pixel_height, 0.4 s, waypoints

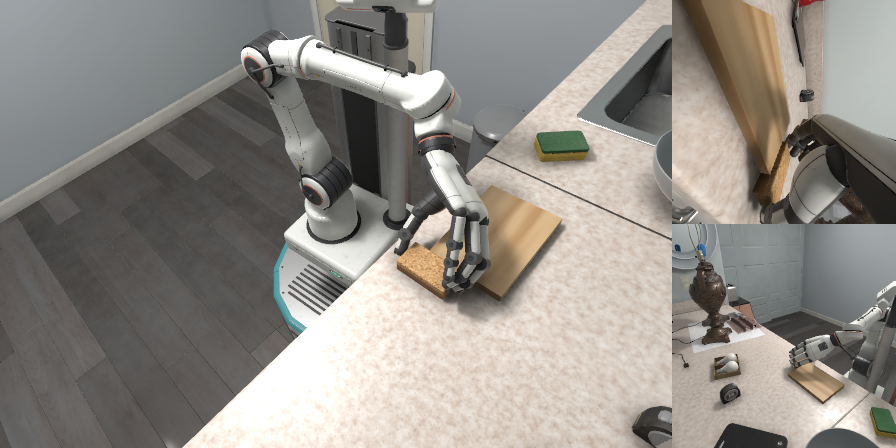R 92 642 427, -50 69 -53, 71 -1 -70, 101, tips 21 7 177, 29 131 178, 5 128 178, -17 124 173, -39 125 156. Camera 671, -9 76 64, 99 12 0

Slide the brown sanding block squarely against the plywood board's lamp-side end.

R429260037500499501515t500489500i500509500m501510500r500515500l500511496
